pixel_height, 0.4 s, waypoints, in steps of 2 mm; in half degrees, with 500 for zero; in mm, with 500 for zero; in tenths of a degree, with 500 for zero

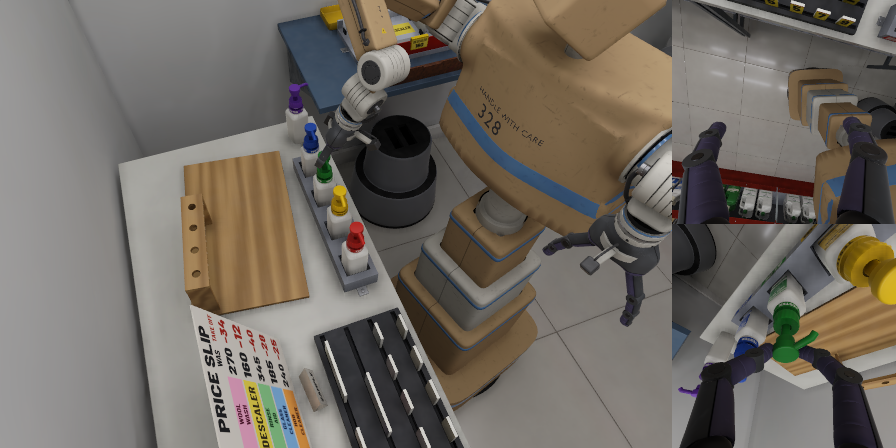R -24 832 763, -34 92 18, -44 1 -90, 22, tips 0 -18 145, 0 20 146. L 394 670 349, 0 100 0, -57 0 82, 126, tips 0 75 146, 0 -74 147. Base. Camera 1876, 0 83 56, 100 0 0

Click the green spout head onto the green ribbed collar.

R324155520500500500485t500535479i500448462 L587281603500500500500 B500500500
